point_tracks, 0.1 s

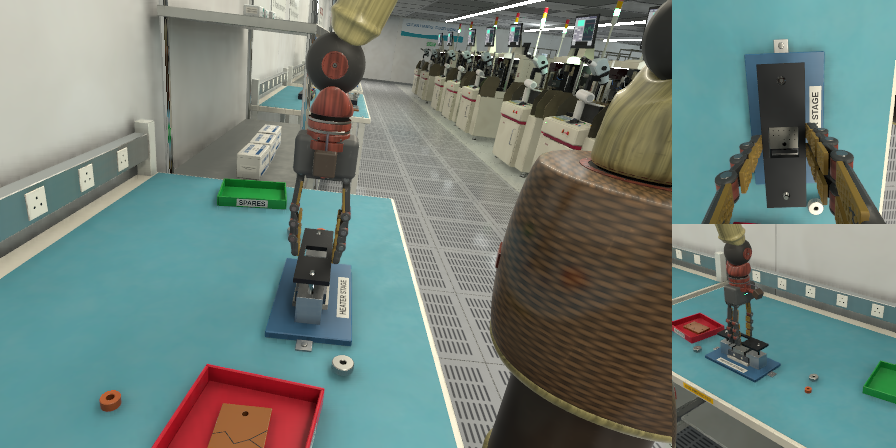R -31 33 706, -11 92 38, 99 11 2, 52. Camera 1257, 11 -92 -38
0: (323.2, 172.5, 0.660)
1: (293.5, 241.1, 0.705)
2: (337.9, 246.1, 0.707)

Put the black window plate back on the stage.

0: (323.4, 175.6, 0.661)
1: (295.4, 244.0, 0.707)
2: (336.3, 248.6, 0.708)
